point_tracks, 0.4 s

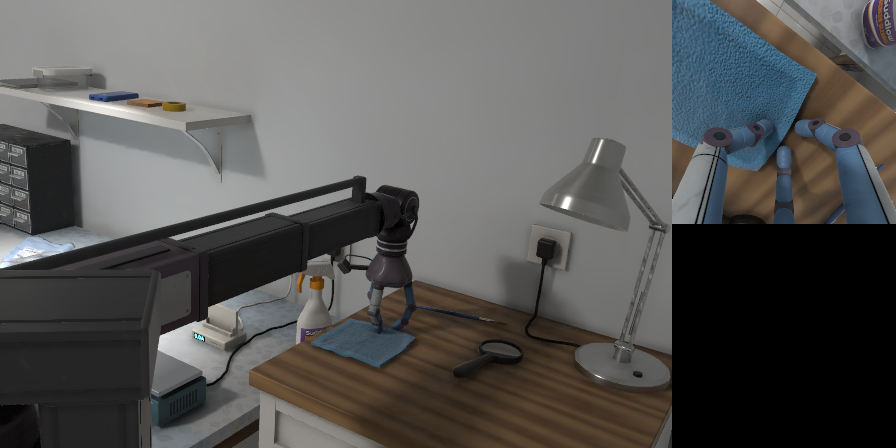R 98 200 1416, -7 96 28, 53 -20 83, 30, tips 0 -23 146, 20 12 147, -20 12 147. Camera 757, 6 -96 -29
0: (388.8, 266.0, 1.383)
1: (377.6, 326.1, 1.396)
2: (389.3, 318.2, 1.437)
3: (0.000, -0.023, 0.146)
4: (0.020, 0.012, 0.147)
5: (-0.020, 0.012, 0.147)

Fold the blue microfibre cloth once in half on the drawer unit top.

0: (389.1, 266.4, 1.385)
1: (379.0, 325.8, 1.401)
2: (389.0, 318.9, 1.436)
3: (0.000, -0.026, 0.146)
4: (0.014, 0.008, 0.147)
5: (-0.014, 0.008, 0.147)
